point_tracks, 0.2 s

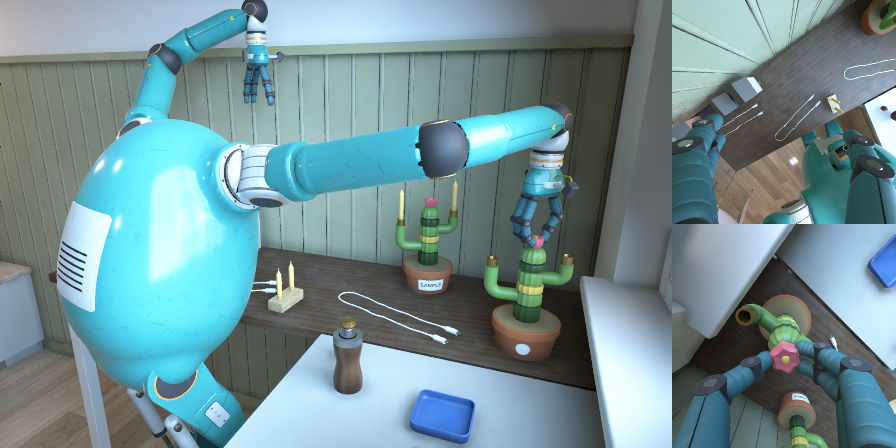R 415 26 985, 1 95 30, -93 12 -34, 23, tips 0 -20 145, 12 20 146, -12 20 146. L -220 -361 1376, 1 95 30, 53 25 -81, 126, tips 0 75 145, 12 -74 147, -12 -74 147. Base. Camera 1319, -1 -95 -30
0: (542.7, 178.7, 0.949)
1: (543.6, 234.3, 0.993)
2: (527.2, 236.9, 0.978)
3: (0.000, -0.020, 0.145)
4: (0.012, 0.020, 0.146)
5: (-0.012, 0.020, 0.146)
10: (256.2, 54.1, 1.339)
11: (269.2, 99.2, 1.316)
12: (249.1, 97.2, 1.435)
13: (0.000, 0.075, 0.145)
14: (0.012, -0.074, 0.147)
15: (-0.012, -0.074, 0.147)
base: (0.000, 0.000, 0.000)

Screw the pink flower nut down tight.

0: (542.4, 179.0, 0.949)
1: (542.1, 235.8, 0.985)
2: (528.5, 235.9, 0.985)
3: (0.000, 0.000, 0.137)
4: (0.012, 0.003, 0.140)
5: (-0.012, 0.005, 0.141)
10: (256.2, 54.1, 1.339)
11: (269.2, 99.1, 1.316)
12: (249.1, 97.2, 1.435)
